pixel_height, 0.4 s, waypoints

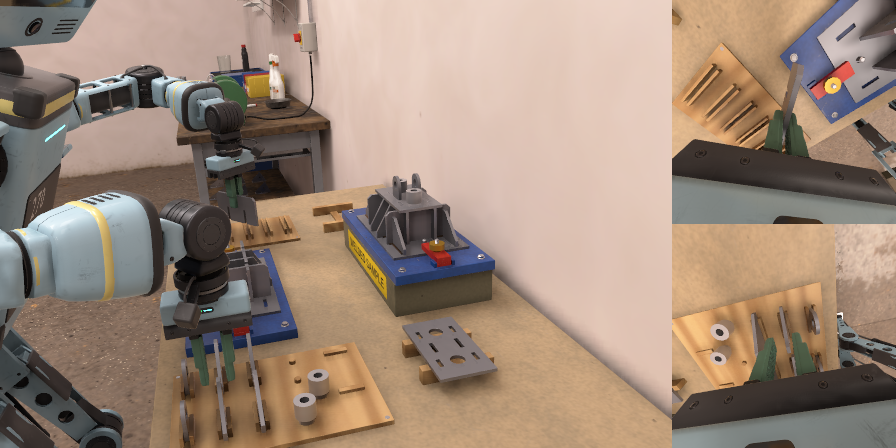R -194 442 676, 0 100 0, -97 0 -23, 23. L -275 406 1359, 0 100 1, -64 1 -77, 6. Base. Camera 536, -2 33 94, 100 7 0

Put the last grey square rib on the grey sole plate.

R216372093 L229206150499444500494 B500500500
